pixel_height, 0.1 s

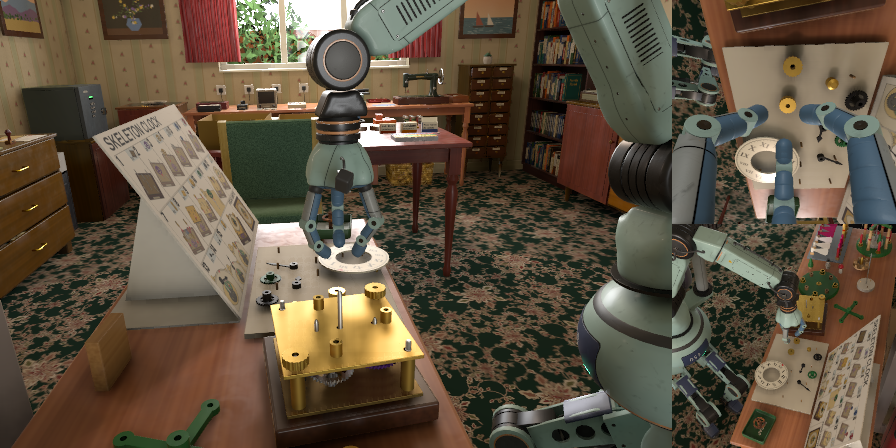R 1 255 637, 0 100 -1, -90 1 44, 35, tips 0 -26 147, 22 12 146, -22 13 146. Base. Camera 360, -1 33 94, 100 2 0

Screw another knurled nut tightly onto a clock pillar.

R336259074501451500499t500500500i500500500m500500500
